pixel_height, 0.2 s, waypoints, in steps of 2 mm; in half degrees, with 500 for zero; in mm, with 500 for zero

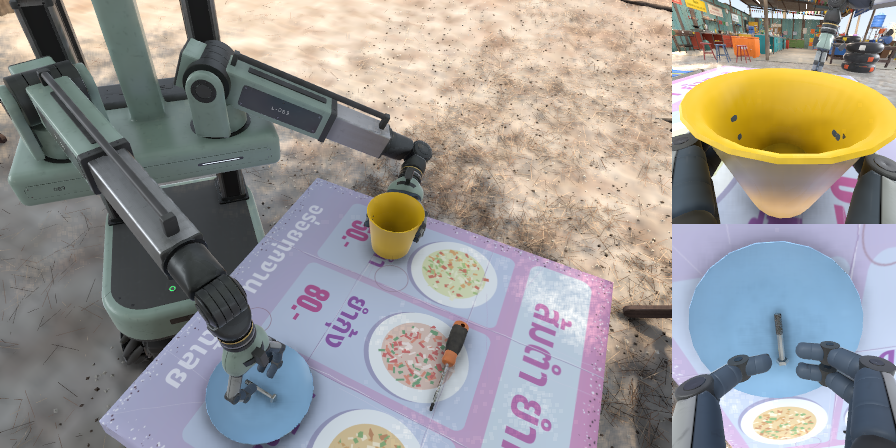R -123 787 379, 14 99 -3, 54 -5 84, 23, tips 0 -21 130, 12 19 130, -12 19 130. L 154 753 749, -32 21 -92, -94 1 33, 103, tips 0 62 145, 12 -59 146, -12 -56 147. Camera 1278, 1 70 71, 100 -2 0

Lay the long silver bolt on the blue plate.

R249360267t500500500i500500500m500500500 L392231257500500500485t500495501i500505501m500503500
